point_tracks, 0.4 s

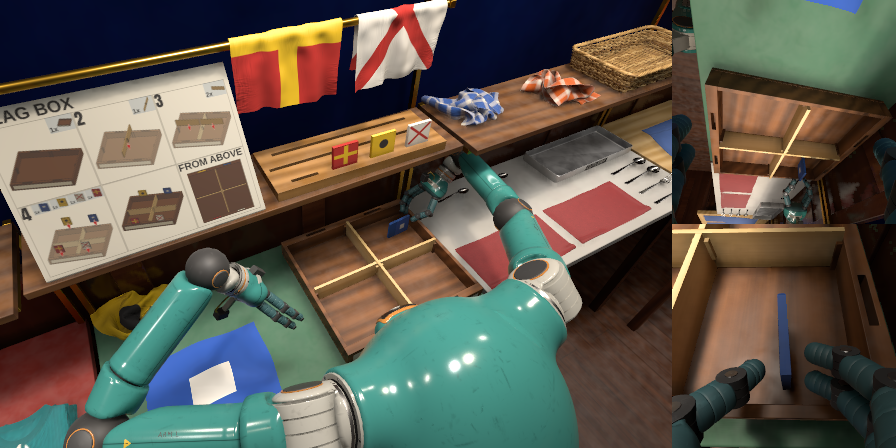R 234 -33 1349, -62 74 24, -52 -63 58, 28, tips 0 -22 145, 12 23 147, -12 23 147. L -134 157 922, 35 35 87, -65 -58 49, 126, tips 0 75 145, 12 -74 147, -12 -74 147. Base. Camera 1795, 2 -70 -71
0: (434.9, 183.4, 1.320)
1: (413.8, 217.2, 1.335)
2: (404.4, 207.9, 1.363)
3: (0.000, -0.022, 0.145)
4: (0.012, 0.023, 0.147)
5: (-0.012, 0.023, 0.147)
10: (243.1, 283.5, 0.818)
11: (253.9, 274.2, 0.958)
12: (293.1, 319.3, 0.887)
13: (0.000, 0.075, 0.145)
14: (0.012, -0.074, 0.147)
15: (-0.012, -0.074, 0.147)
base: (0.000, 0.000, 0.000)

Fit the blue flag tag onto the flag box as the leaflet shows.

0: (429.8, 189.3, 1.327)
1: (409.0, 222.9, 1.341)
2: (399.7, 213.7, 1.369)
3: (0.000, -0.023, 0.146)
4: (0.012, 0.022, 0.147)
5: (-0.012, 0.022, 0.147)
